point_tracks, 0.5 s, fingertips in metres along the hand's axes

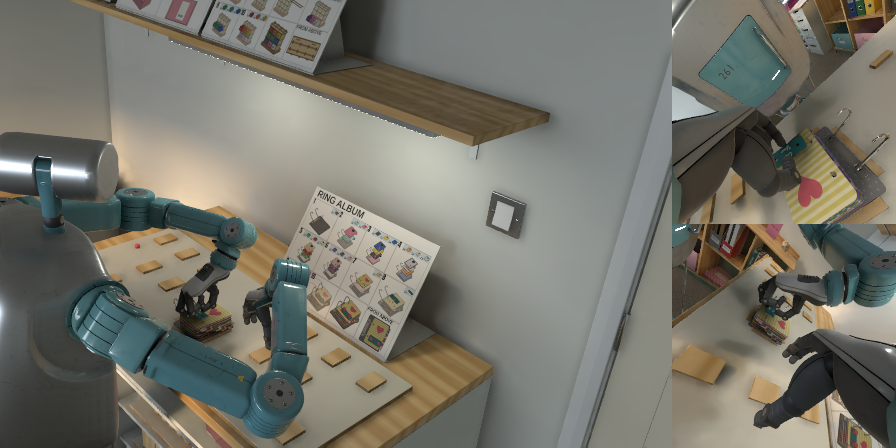R -172 239 1547, -7 89 44, -50 -42 76, 89, tips 15 -5 124, 21 99 125, 4 98 125. L -325 217 1636, -8 89 45, 71 -26 65, 9, tips 18 -29 107, 18 -63 108, 6 -45 65. Base. Camera 1005, 8 -89 -44
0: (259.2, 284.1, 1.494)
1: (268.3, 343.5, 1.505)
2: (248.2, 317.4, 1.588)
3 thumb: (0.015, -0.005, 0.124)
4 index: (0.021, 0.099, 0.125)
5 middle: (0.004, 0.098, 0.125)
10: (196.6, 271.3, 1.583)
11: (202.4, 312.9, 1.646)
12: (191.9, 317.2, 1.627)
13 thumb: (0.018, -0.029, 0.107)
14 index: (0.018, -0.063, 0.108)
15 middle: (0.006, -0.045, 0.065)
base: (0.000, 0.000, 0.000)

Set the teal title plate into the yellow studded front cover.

0: (259.2, 284.2, 1.494)
1: (268.3, 343.5, 1.506)
2: (248.3, 317.5, 1.588)
4 index: (0.021, 0.098, 0.125)
5 middle: (0.004, 0.099, 0.125)
10: (203.5, 274.9, 1.578)
11: (201.3, 314.9, 1.643)
12: (194.3, 317.5, 1.630)
13 thumb: (0.017, -0.032, 0.105)
14 index: (0.019, -0.058, 0.106)
